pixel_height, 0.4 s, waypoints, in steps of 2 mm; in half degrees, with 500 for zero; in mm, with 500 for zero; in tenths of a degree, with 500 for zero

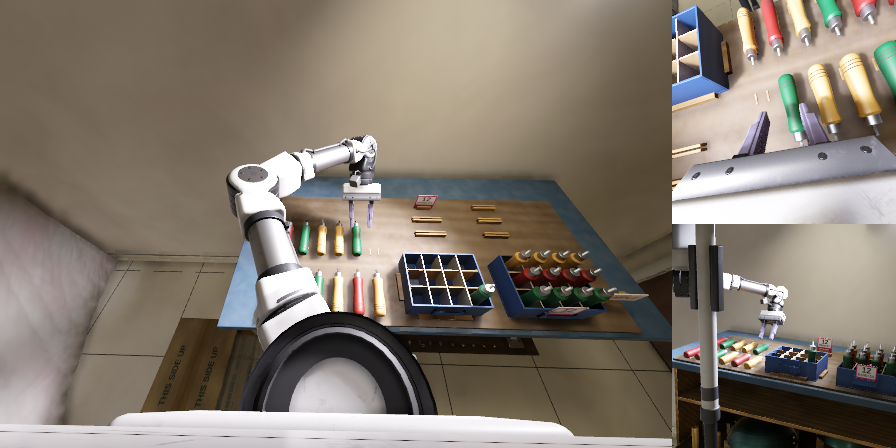R 76 574 446, 0 78 -63, -100 6 7, 43. Base. Camera 1453, 0 79 61, 100 0 0

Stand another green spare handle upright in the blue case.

R356221437499494506500 B500500500
